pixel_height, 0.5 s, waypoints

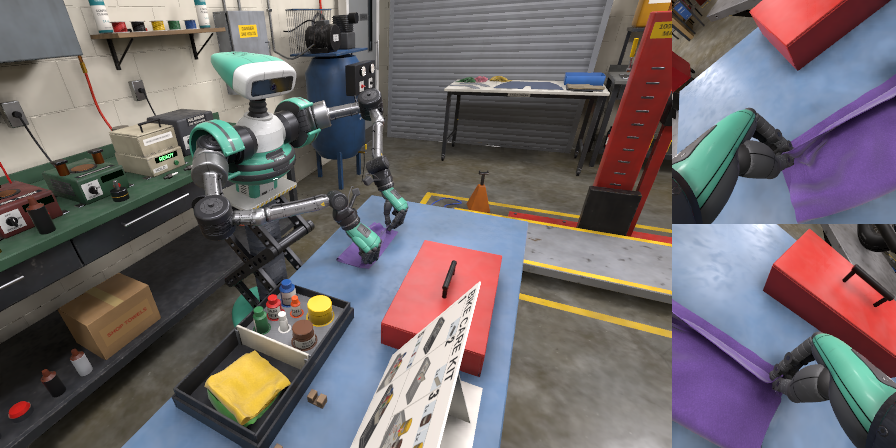R 61 635 897, -9 98 18, 89 16 -42, 0, tips 17 40 125, 27 48 125, 7 49 125, -10 43 56, -22 42 51. L 160 635 1084, -21 98 -2, -83 -16 53, 0, tips 14 -41 125, 23 -48 125, 6 -46 125, -10 -43 56, -22 -42 51. Base. Camera 663, -3 49 87, 100 5 0

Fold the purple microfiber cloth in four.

R366257031509496523500t502531485i492487493m498486492r500500500l501499501 L390225030515499520501t504469485i496515493m498513492r500500500l500500500 B500500500
